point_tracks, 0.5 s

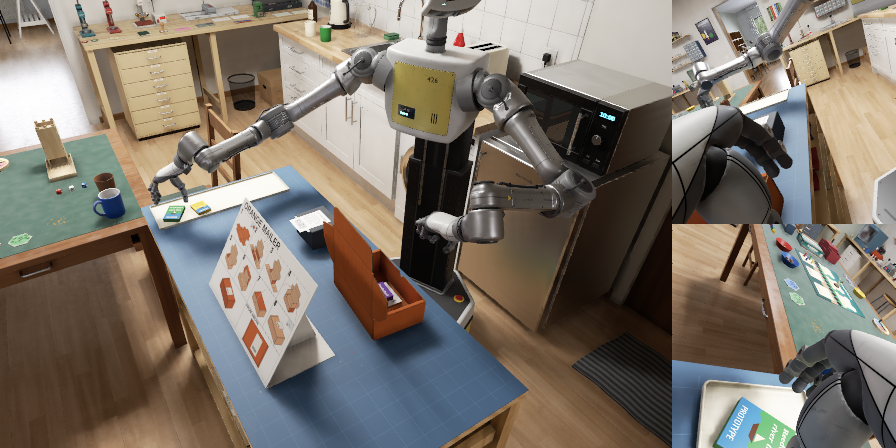R -580 -85 1677, -1 81 59, -100 -2 1, 83, tips 11 1 134, 25 101 135, 6 101 135, -11 101 131. L 278 46 1323, -2 55 84, 72 58 -37, 58, tips 13 -14 134, 25 -88 135, 7 -88 135, -11 -44 71. Base. Camera 992, -1 -81 -59
0: (163.1, 169.1, 1.605)
1: (184.7, 199.1, 1.676)
2: (155.4, 198.6, 1.677)
3: (0.011, 0.001, 0.134)
4: (0.025, 0.101, 0.135)
5: (0.006, 0.101, 0.135)
6: (-0.011, 0.101, 0.131)
10: (444.1, 215.0, 1.223)
11: (446.6, 247.9, 1.309)
12: (424.0, 231.1, 1.338)
13: (0.013, -0.014, 0.134)
14: (0.025, -0.088, 0.135)
15: (0.007, -0.088, 0.135)
16: (-0.011, -0.044, 0.071)
base: (0.000, 0.000, 0.000)

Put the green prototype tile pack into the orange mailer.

0: (165.3, 182.5, 1.637)
1: (184.6, 211.5, 1.708)
2: (159.0, 210.8, 1.708)
3: (0.012, 0.008, 0.134)
4: (0.025, 0.094, 0.135)
5: (0.006, 0.094, 0.135)
6: (-0.011, 0.093, 0.131)
10: (444.1, 215.0, 1.223)
11: (446.6, 247.9, 1.308)
12: (424.0, 231.0, 1.338)
13: (0.012, -0.014, 0.134)
14: (0.025, -0.087, 0.135)
